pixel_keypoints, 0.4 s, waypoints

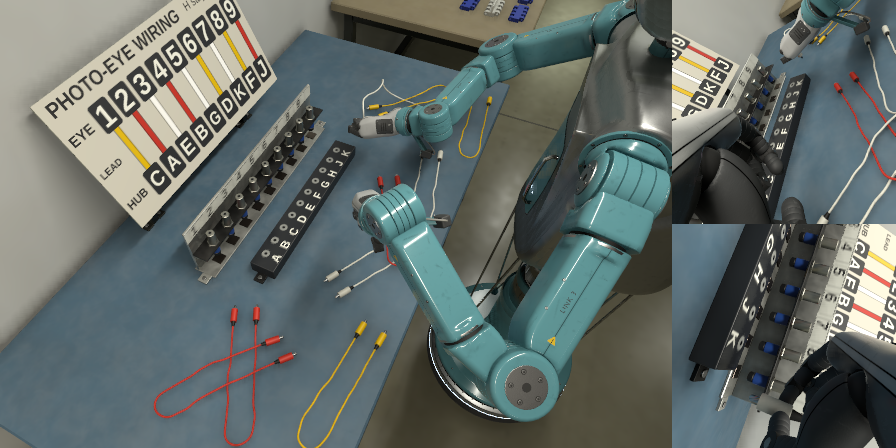R 67 -257 1195, -29 -36 89, -95 22 -22, 1, tips 18 35 106, 19 57 108, 6 45 63. L 63 20 877, 0 60 80, 32 76 -57, 14, tips 17 -26 107, 17 -68 107, 6 -43 75. Base. Camera 909, 0 -60 -80

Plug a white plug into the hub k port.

R518377500503362497497364498t502520488i504481487m500500500 L536452500535523502530506498t500500500i500500500m500500500 B500500500
